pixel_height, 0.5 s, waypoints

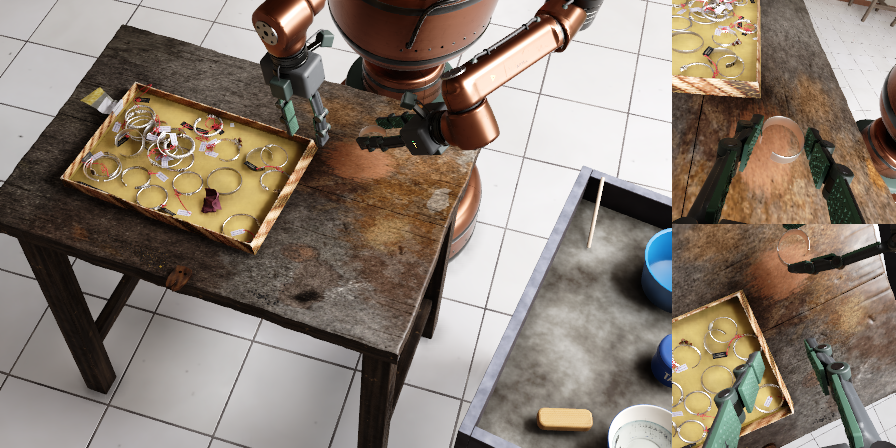R -50 1269 1155, 13 99 0, 86 -11 -50, 54. L 86 1372 1238, -61 62 49, 61 -2 79, 53. Camera 1459, 0 80 59, 100 0 0

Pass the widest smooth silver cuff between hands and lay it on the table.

R258142158503548507483 L387119042503530506494
